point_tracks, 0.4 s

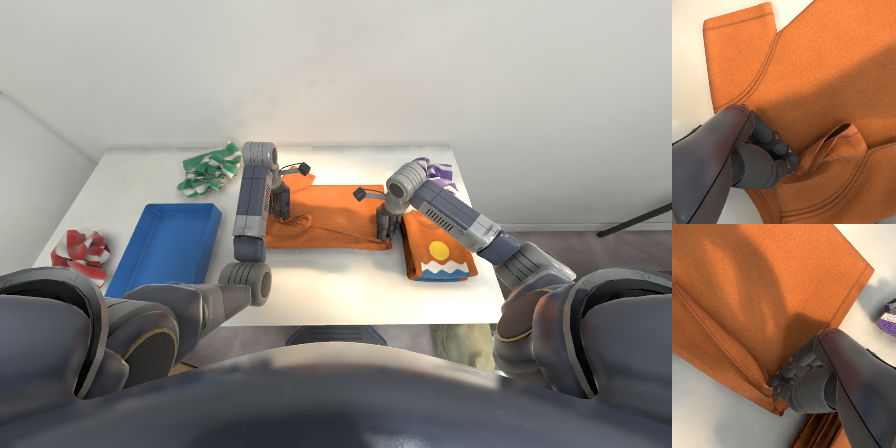R 144 39 701, 1 90 44, 0 -44 90, 0, tips 14 44 124, 22 51 126, 5 53 126, -13 47 122, -28 49 109. L -168 -29 736, 0 90 44, 1 44 -90, 0, tips 14 -43 124, 22 -48 125, 4 -52 126, -13 -47 122, -28 -49 109. Base. Head 0 62. Camera 661, 0 -47 -88
0: (384.5, 199.4, 0.648)
1: (381.5, 237.2, 0.692)
2: (380.3, 234.0, 0.710)
3: (0.014, 0.044, 0.124)
4: (0.022, 0.051, 0.126)
5: (0.005, 0.053, 0.126)
6: (-0.013, 0.047, 0.122)
7: (-0.028, 0.049, 0.109)
10: (279.8, 178.1, 0.684)
11: (283.3, 215.3, 0.727)
12: (284.4, 212.9, 0.745)
13: (0.014, -0.043, 0.124)
14: (0.022, -0.048, 0.125)
15: (0.004, -0.052, 0.126)
16: (-0.013, -0.047, 0.122)
17: (-0.028, -0.049, 0.109)
base: (0.000, 0.000, 0.000)
head: (-0.001, 1.081)

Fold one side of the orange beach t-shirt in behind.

0: (384.1, 200.3, 0.649)
1: (381.3, 237.9, 0.693)
2: (380.1, 234.7, 0.711)
3: (0.020, 0.080, 0.103)
4: (0.018, 0.029, 0.115)
5: (0.005, 0.041, 0.120)
7: (-0.027, 0.049, 0.110)
10: (279.8, 180.2, 0.682)
11: (283.3, 217.4, 0.726)
12: (284.5, 214.9, 0.744)
13: (0.020, -0.080, 0.103)
14: (0.019, -0.027, 0.115)
15: (0.005, -0.040, 0.120)
